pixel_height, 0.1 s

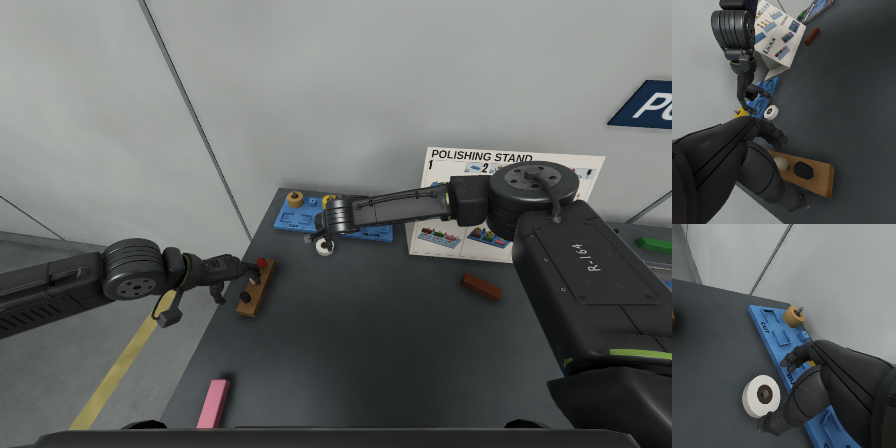R -32 505 401, 0 100 0, -37 0 93, 66, tips 12 0 105, 20 78 105, 6 79 105, -8 33 55, -18 33 50. L -213 466 223, 0 100 0, -78 0 -62, 66, tips 13 0 105, 20 -79 106, 6 -79 105, -8 -34 55, -18 -33 50. Base. Head 0 48. Camera 558, 0 74 67, 100 0 0

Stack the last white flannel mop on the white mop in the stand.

R324238046500500500501t500500500i500500500m500500500r500500500l501500499 L240290085500500500484t500490500i500509500m500510500l500500500 B500500500
